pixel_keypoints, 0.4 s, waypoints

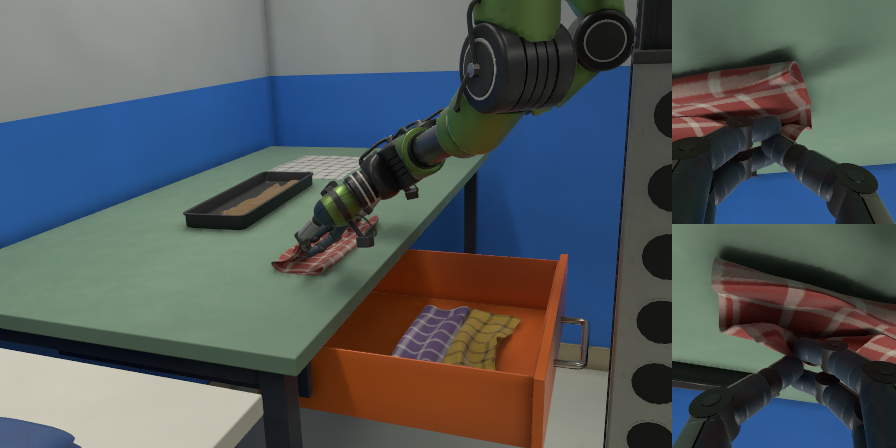R 29 -29 1372, -65 69 33, 1 43 -90, 0, tips 0 5 141, 12 16 146, -12 10 144. L -56 41 1146, -55 60 59, -65 13 -74, 0, tips 0 -7 140, 12 -11 144, -12 -11 145. Base. Camera 1204, -5 -96 -28

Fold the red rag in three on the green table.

R556426500516481500516487500t500510494i500488495m500493497 L510480500467542500475540500t500492495i500508497m500509496 B500500500
